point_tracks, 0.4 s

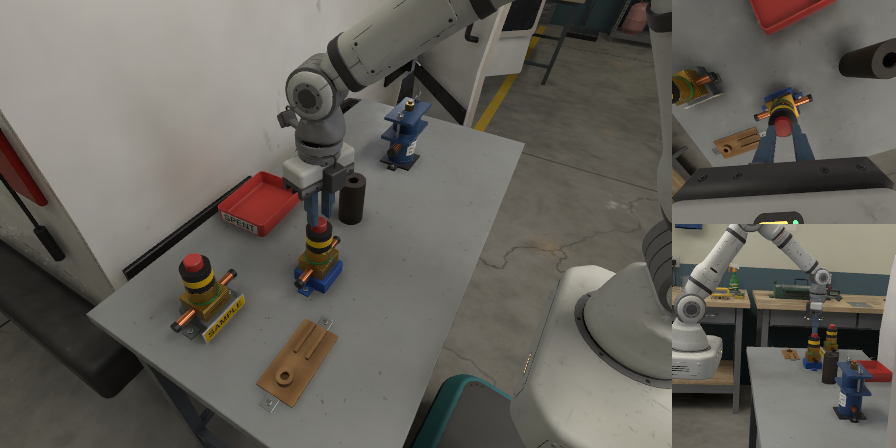R -28 -17 635, -2 73 68, 72 -46 51, 23. Base. Camera 1387, 3 -73 -68
0: (318.3, 153.8, 0.553)
1: (309.5, 218.8, 0.624)
2: (327.9, 207.9, 0.646)
base: (0.000, 0.000, 0.000)

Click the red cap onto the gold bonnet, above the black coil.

0: (318.3, 154.1, 0.553)
1: (306.0, 221.1, 0.620)
2: (331.0, 206.2, 0.650)
